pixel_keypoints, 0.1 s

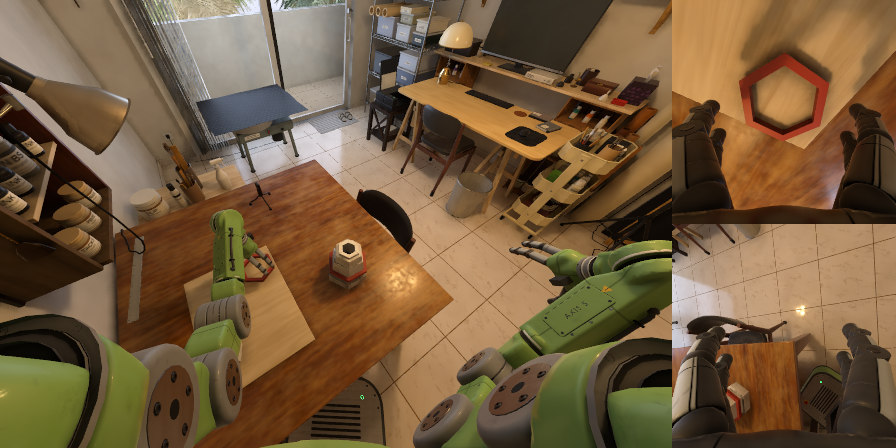R 532 125 585, 17 21 96, 45 85 -27, 126, tips 18 -74 147, 18 74 147, -18 74 147, -18 -74 147. L -331 146 896, 3 60 80, -87 -37 31, 126, tips 19 79 143, 18 -79 144, -18 -79 144, -18 79 144. Base. Camera 861, 0 -63 -78

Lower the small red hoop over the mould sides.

R741569499i500500500m500500500 L407532507t500500500i500499500m500500500r500500500 B500500500
